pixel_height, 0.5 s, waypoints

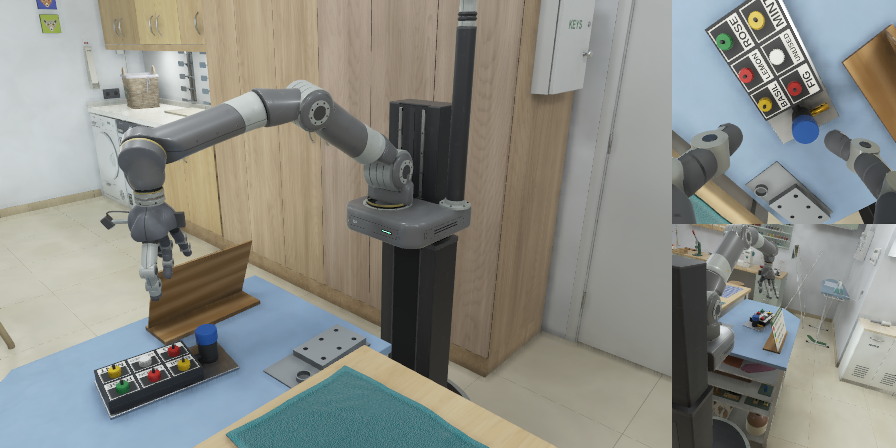R -386 493 1010, 0 100 0, -5 0 100, 74, tips 0 -50 176, 30 123 158, 0 47 178, -30 124 158. Base. Camera 737, -1 34 94, 100 1 0

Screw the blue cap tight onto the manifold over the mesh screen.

R145284240499500500501t500499500i500502498m500500500r500500500 B500500500
